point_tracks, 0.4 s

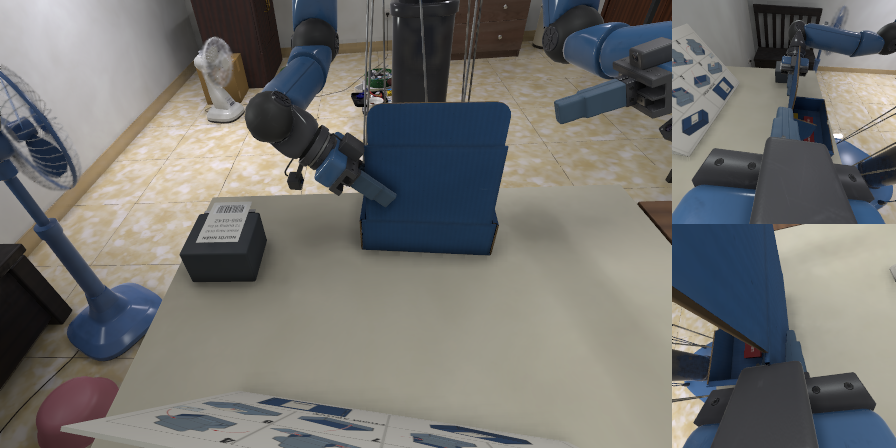R 83 -51 649, 82 50 29, -11 63 -77, 10. L 302 -149 506, -91 27 31, 11 -56 82, 0. Base. Camera 1323, -8 -75 -65
0: (325.6, 153.6, 0.614)
1: (384.8, 187.8, 0.660)
2: (384.6, 197.9, 0.637)
10: (674.4, 73.6, 0.469)
11: (563.1, 106.4, 0.514)
12: (568.8, 111.2, 0.498)
base: (0.000, 0.000, 0.000)

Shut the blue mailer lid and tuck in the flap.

0: (326.2, 153.2, 0.613)
1: (384.6, 189.2, 0.658)
2: (384.4, 197.9, 0.639)
10: (653.8, 73.7, 0.468)
11: (543.5, 106.3, 0.515)
12: (548.4, 111.4, 0.499)
